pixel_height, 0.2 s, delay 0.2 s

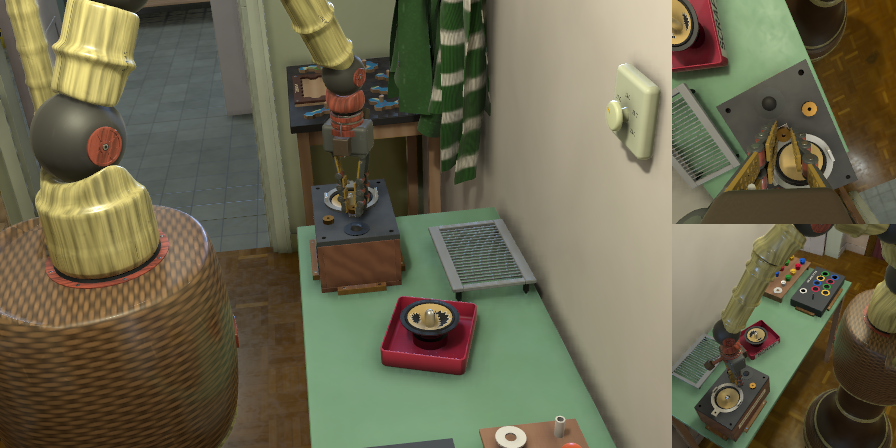R -24 802 1465, 0 100 0, -94 0 34, 20. Base. Camera 956, -4 50 86, 100 7 0

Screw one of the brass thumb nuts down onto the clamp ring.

R352202154500516500511 B500500500
